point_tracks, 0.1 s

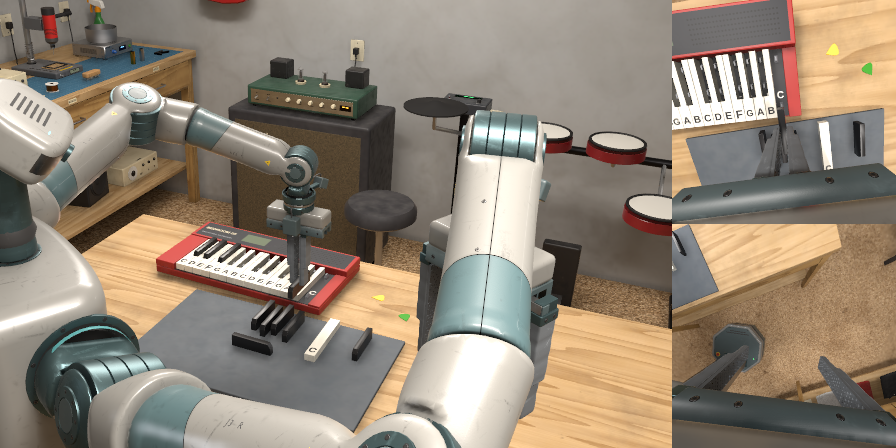R 151 162 827, -3 90 44, 63 35 -69, 128. L -80 116 1625, -2 90 44, 92 19 -35, 11. Base. Camera 1776, 2 -90 -44
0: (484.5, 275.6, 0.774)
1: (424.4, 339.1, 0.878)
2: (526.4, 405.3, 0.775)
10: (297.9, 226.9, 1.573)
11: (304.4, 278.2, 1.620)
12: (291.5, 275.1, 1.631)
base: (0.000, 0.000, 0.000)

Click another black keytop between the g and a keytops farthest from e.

0: (484.3, 275.2, 0.774)
1: (424.4, 338.9, 0.878)
2: (526.4, 404.9, 0.776)
10: (277.5, 214.2, 1.628)
11: (282.2, 263.7, 1.677)
12: (274.1, 261.8, 1.684)
